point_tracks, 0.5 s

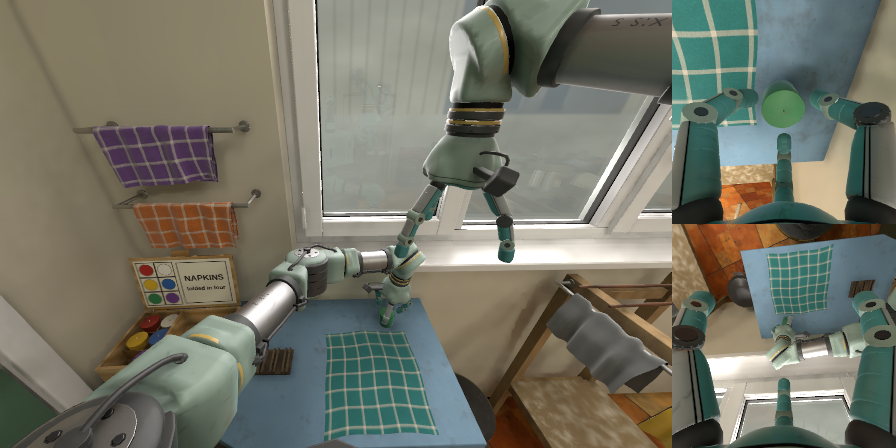R 168 19 351, 0 88 47, -83 -26 50, 142, tips 0 -82 147, 71 41 147, -71 41 147. L 171 285 738, -8 82 57, -58 -50 64, 61, tips 0 39 147, 34 -19 147, -34 -19 147. Base. Head 34 28. Camera 659, 0 -88 -47
0: (462.4, 156.8, 0.294)
1: (504.3, 252.0, 0.311)
2: (392.6, 221.7, 0.391)
3: (0.000, -0.082, 0.147)
4: (0.071, 0.041, 0.147)
5: (-0.071, 0.041, 0.147)
10: (395.6, 285.2, 0.670)
11: (378.3, 300.5, 0.764)
12: (396.3, 319.0, 0.712)
13: (0.000, 0.039, 0.147)
14: (0.034, -0.019, 0.147)
15: (-0.034, -0.019, 0.147)
base: (0.000, 0.000, 0.000)
head: (0.593, 0.486)

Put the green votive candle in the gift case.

0: (462.5, 156.9, 0.295)
1: (504.3, 252.1, 0.311)
2: (392.6, 221.7, 0.391)
10: (394.7, 289.7, 0.680)
11: (377.7, 304.3, 0.773)
12: (395.4, 322.7, 0.721)
14: (0.033, -0.019, 0.147)
15: (-0.033, -0.019, 0.147)
